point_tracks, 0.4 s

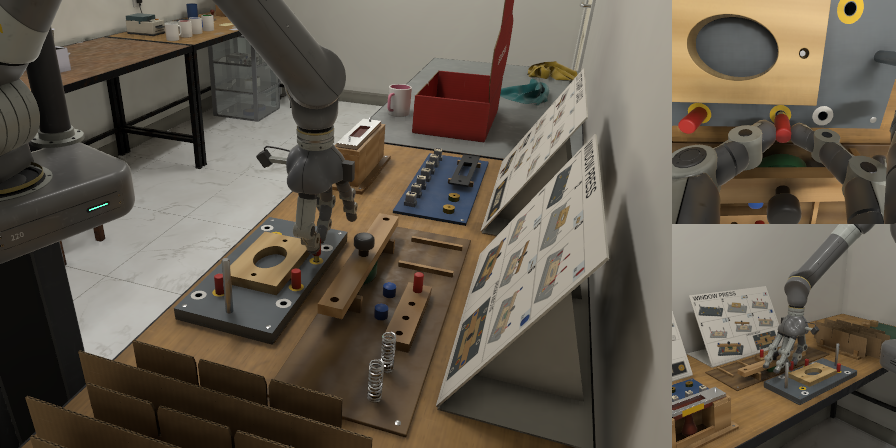R -33 21 1017, 0 86 52, 35 -48 80, 11, tips 0 -19 175, 30 106 172, 0 15 178, -30 99 175. Base. Camera 1364, 2 -89 -46
0: (315.2, 173.5, 0.955)
1: (313.0, 239.5, 1.004)
2: (319.5, 230.8, 1.029)
3: (0.000, -0.019, 0.175)
4: (0.030, 0.106, 0.172)
5: (0.000, 0.015, 0.178)
6: (-0.030, 0.099, 0.175)
base: (0.000, 0.000, 0.000)

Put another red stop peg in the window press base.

0: (315.1, 179.1, 0.959)
1: (314.1, 243.1, 1.012)
2: (318.4, 237.3, 1.028)
3: (0.000, -0.011, 0.172)
4: (0.030, 0.109, 0.169)
5: (0.000, 0.002, 0.173)
